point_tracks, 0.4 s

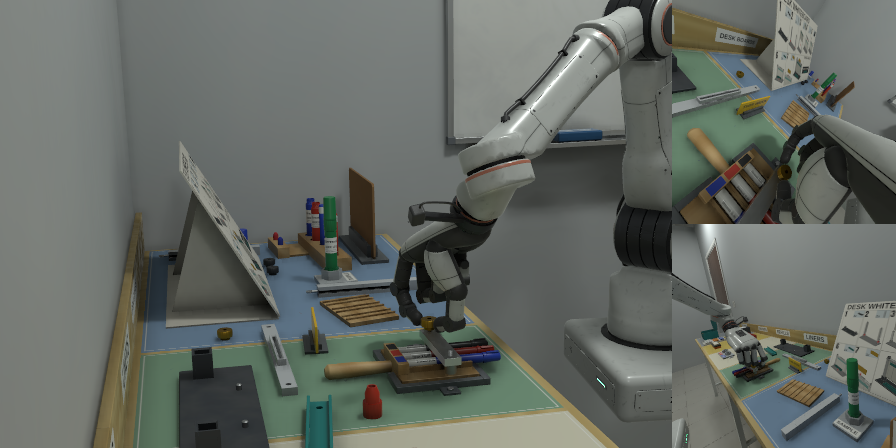R 140 156 1347, 3 98 21, -43 -18 89, 14, tips 19 41 154, 31 89 156, 9 63 94, -15 60 84, -31 58 76. Base. Camera 483, -3 -98 -21
0: (428.7, 249.2, 1.322)
1: (435.1, 331.1, 1.332)
2: (423.1, 324.6, 1.362)
3: (0.019, 0.041, 0.154)
4: (0.031, 0.089, 0.156)
5: (0.009, 0.063, 0.094)
6: (-0.015, 0.060, 0.084)
7: (-0.031, 0.058, 0.076)
base: (0.000, 0.000, 0.000)

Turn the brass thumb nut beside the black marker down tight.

0: (429.0, 249.0, 1.321)
1: (432.9, 329.5, 1.337)
2: (425.9, 325.8, 1.355)
3: (0.012, 0.052, 0.153)
4: (0.038, 0.078, 0.155)
5: (0.009, 0.063, 0.097)
6: (-0.015, 0.059, 0.086)
7: (-0.030, 0.058, 0.079)
